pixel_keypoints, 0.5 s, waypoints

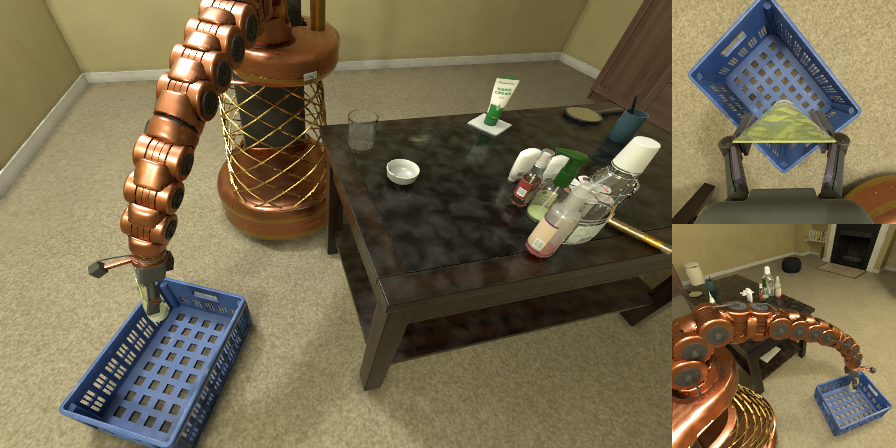R -449 177 754, -32 80 51, -60 -59 54, 69. Camera 1034, 4 -70 -72

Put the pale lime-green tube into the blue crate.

R333598619335662616326628604
